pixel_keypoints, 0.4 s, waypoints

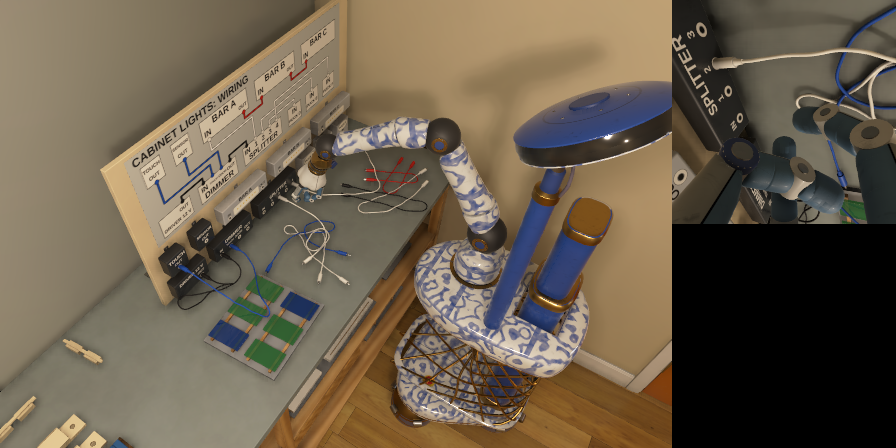R -109 -89 1709, -34 52 78, 24 85 -46, 24, tips 0 28 102, 13 8 146, -13 8 146. Base. Camera 1360, 0 -65 -76

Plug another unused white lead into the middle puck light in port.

R482425492473455494467470484t500500500i500500500m500500500 B500500500
